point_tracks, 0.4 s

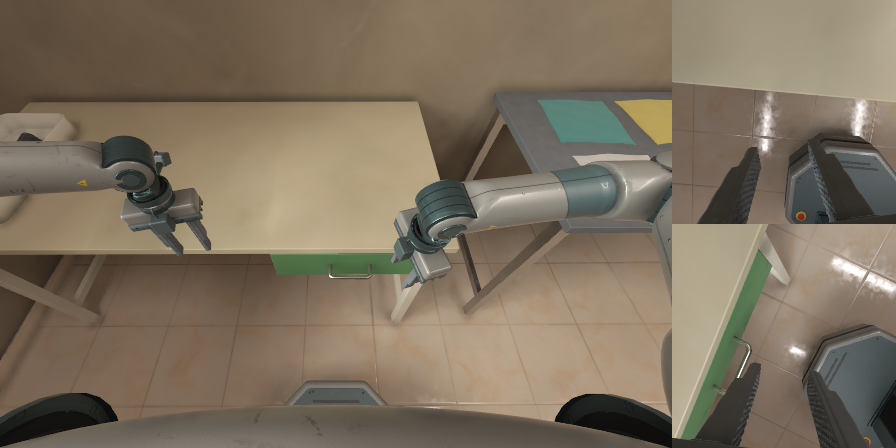R 149 105 654, -4 49 87, 29 84 -46, 50. L -332 53 680, -1 57 82, 97 -19 14, 51. Base. Head 0 55. Camera 1500, 0 -57 -82
0: (416.7, 247.7, 0.550)
1: (395.7, 256.0, 0.670)
2: (408.0, 284.5, 0.638)
10: (168.3, 215.0, 0.581)
11: (207.9, 242.6, 0.685)
12: (176.1, 248.9, 0.675)
base: (0.000, 0.000, 0.000)
head: (0.001, 0.959)

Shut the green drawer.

0: (422.1, 246.6, 0.543)
1: (399.6, 256.1, 0.663)
2: (413.3, 284.6, 0.630)
10: (168.4, 215.0, 0.581)
11: (208.0, 242.6, 0.685)
12: (176.2, 248.8, 0.675)
head: (0.004, 0.958)
